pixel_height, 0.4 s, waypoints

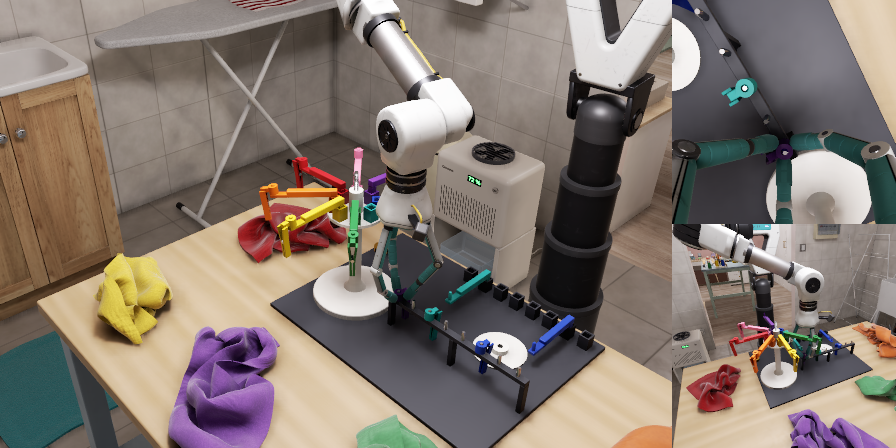R 102 720 918, 0 100 0, -95 0 31, 13, tips 0 -13 198, 11 7 199, -11 7 199. Base. Camera 803, 0 54 84, 100 0 0

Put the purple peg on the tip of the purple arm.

R399285096500500500487t500504499i494497498m506496498 B500500500
